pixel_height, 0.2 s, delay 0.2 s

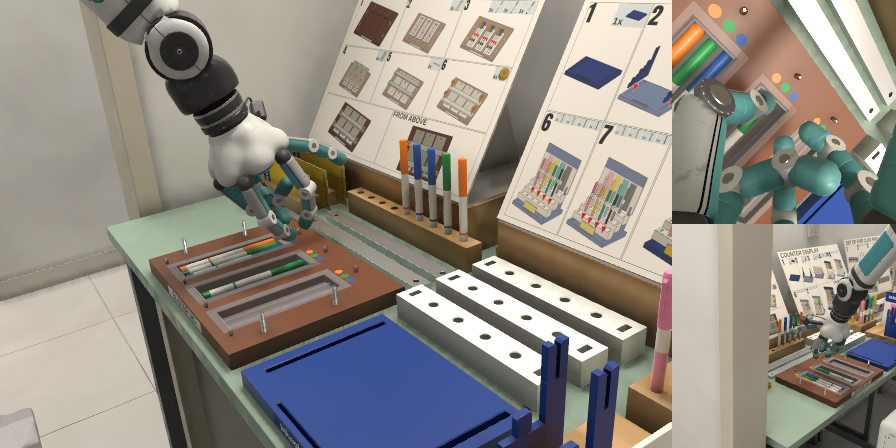R -87 315 766, 37 92 12, 45 -6 -89, 28, tips 0 -25 146, 110 -36 130, 12 16 146, -12 16 147, 20 7 93. Base. Camera 392, -3 39 92, 100 9 0

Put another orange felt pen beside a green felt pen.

R323192099519508451501t500499501i501500499m500500500r500500500l500500500 B500500500
